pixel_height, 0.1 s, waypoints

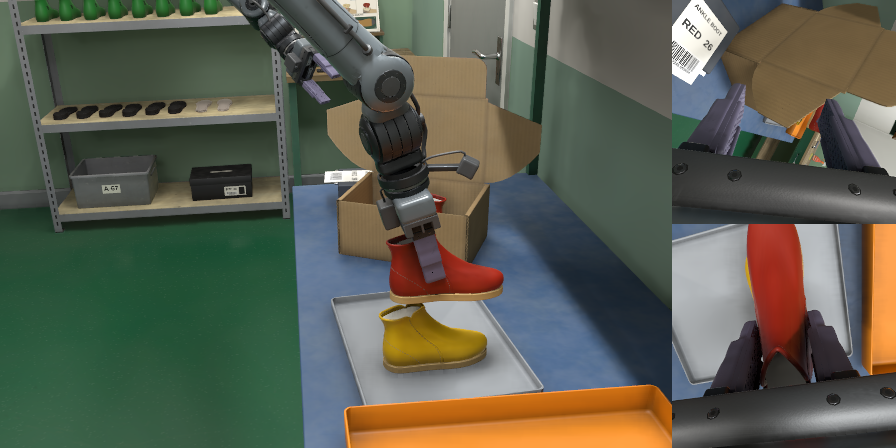R 117 468 936, 26 96 3, 12 0 -99, 43. L -31 372 1684, 58 53 -62, 36 -85 -39, 68. Base. Camera 653, -1 39 92, 100 4 0

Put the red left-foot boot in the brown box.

R422233201500513500484 L327086281501500500500 B500500500
